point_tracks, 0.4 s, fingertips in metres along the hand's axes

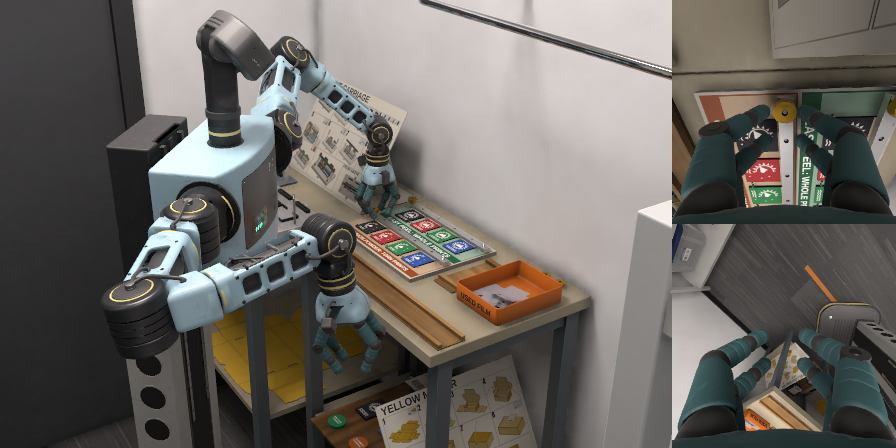R 29 219 1432, 19 90 39, -95 7 29, 30, tips 19 -23 131, 19 23 131, -19 23 131, -19 -23 131. L 109 -37 2320, 1 90 44, 88 -22 42, 27, tips 18 21 131, 19 -22 131, -19 -21 131, -19 21 131. Base. Camera 1018, -2 -90 -44
0: (339.2, 294.0, 1.385)
1: (367.6, 357.8, 1.425)
2: (338.0, 358.6, 1.440)
3 thumb: (0.019, -0.023, 0.131)
4 index: (0.019, 0.023, 0.131)
5 middle: (-0.019, 0.023, 0.131)
6 ring: (-0.019, -0.023, 0.131)
10: (376.6, 166.6, 2.267)
11: (384.0, 207.0, 2.330)
12: (368.5, 210.8, 2.310)
13 thumb: (0.018, 0.021, 0.131)
14 index: (0.019, -0.022, 0.131)
15 middle: (-0.019, -0.021, 0.131)
16 ring: (-0.019, 0.021, 0.131)
base: (0.000, 0.000, 0.000)

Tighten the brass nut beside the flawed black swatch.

0: (339.0, 294.0, 1.385)
1: (367.6, 357.8, 1.425)
2: (337.8, 358.5, 1.440)
4 index: (0.019, 0.024, 0.131)
10: (378.0, 166.1, 2.268)
11: (384.1, 205.8, 2.335)
12: (371.2, 211.0, 2.307)
